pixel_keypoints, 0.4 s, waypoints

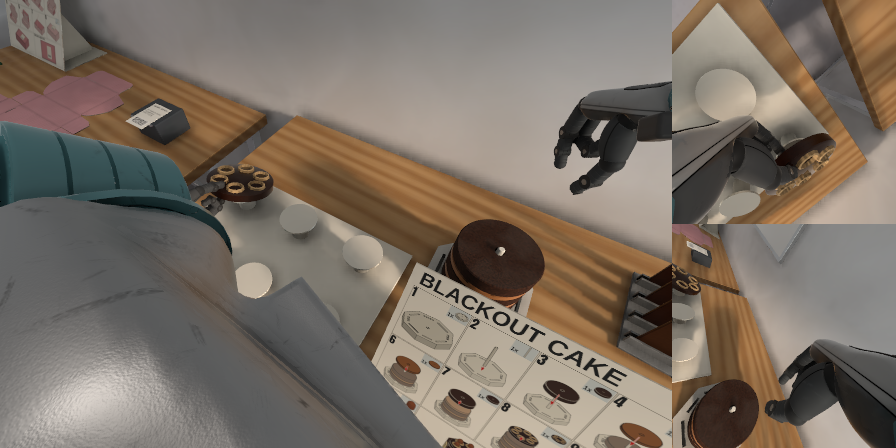R 295 -66 416, 0 61 79, -5 -79 61, 16, tips 15 25 125, 15 69 125, 7 43 75. L -253 -77 725, 53 -63 57, 3 -66 -75, 2, tips 15 -40 124, 15 -69 125, 6 -44 67. Base. Head 52 52. Camera 1484, 0 -61 -79

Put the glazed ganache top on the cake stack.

R801285500738433504726407497t500501500i500500499m500500500 L335487471377424457379431452t501489495i502514497m500499496 B500500500
